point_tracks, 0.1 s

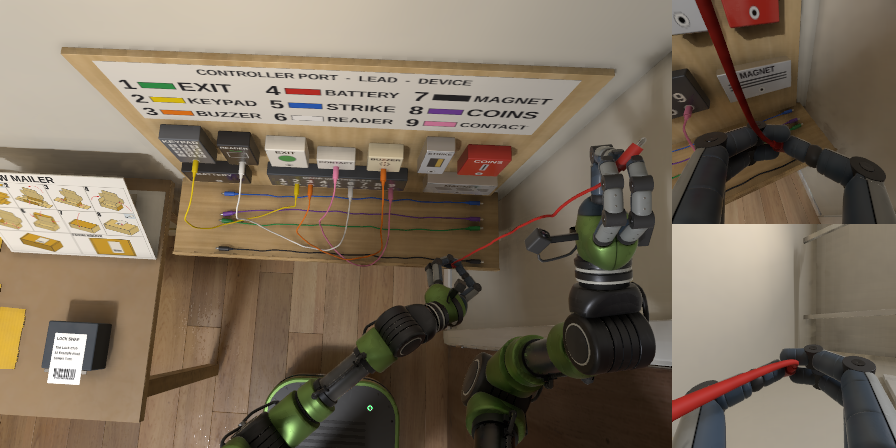R 277 -69 484, -23 -70 -68, -13 71 -69, 0, tips 0 -7 126, 12 5 129, -12 12 131. L 266 84 1088, 37 -69 62, 88 48 0, 0, tips 0 8 127, 12 -3 127, -12 -11 131. Base. Camera 1268, -2 -22 -98
0: (603.0, 235.8, 0.566)
1: (616.7, 145.5, 0.491)
2: (622.2, 158.1, 0.478)
3: (0.000, -0.007, 0.126)
4: (0.012, 0.005, 0.129)
5: (-0.012, 0.012, 0.131)
10: (443.8, 304.8, 1.014)
11: (460.7, 263.4, 1.088)
12: (452.7, 259.1, 1.088)
13: (0.000, 0.008, 0.127)
14: (0.012, -0.003, 0.127)
15: (-0.012, -0.011, 0.131)
base: (0.000, 0.000, 0.000)

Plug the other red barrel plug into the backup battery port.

0: (603.1, 235.7, 0.566)
1: (616.8, 145.3, 0.491)
2: (622.3, 157.9, 0.477)
3: (0.000, 0.003, 0.120)
4: (0.012, -0.001, 0.124)
5: (-0.012, -0.001, 0.124)
13: (0.000, -0.003, 0.119)
14: (0.012, 0.000, 0.124)
15: (-0.012, 0.003, 0.123)
